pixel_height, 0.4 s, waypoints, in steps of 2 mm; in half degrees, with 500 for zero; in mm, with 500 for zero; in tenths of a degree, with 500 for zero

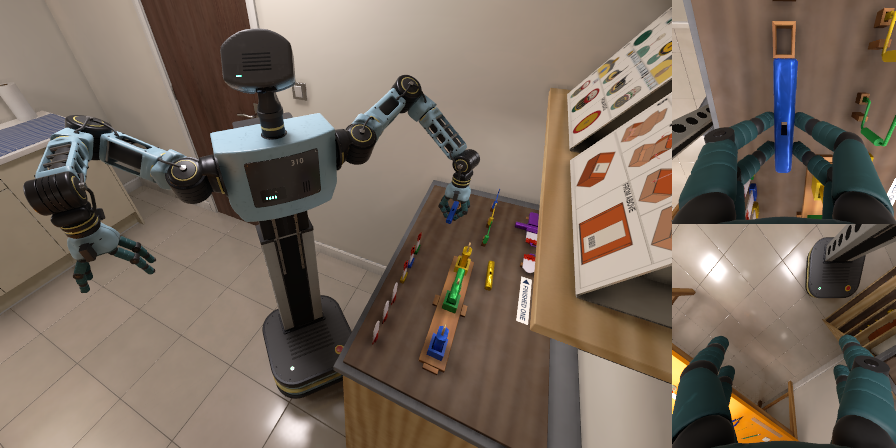R -513 528 453, 0 100 0, 93 0 37, 112, tips 19 -66 131, 19 66 131, -19 66 131, -19 -66 131. L 414 753 902, 1 100 1, 88 0 -48, 15, tips 19 16 130, 19 -16 131, -19 -16 130, -19 16 130. Base. Camera 1725, -2 66 75, 100 3 0

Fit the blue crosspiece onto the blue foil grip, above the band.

R117272598500500500500t500500500i500500500m500500500r500500500 L448235503499500501485t500490497i500517493m500517493r500484493 B500500500
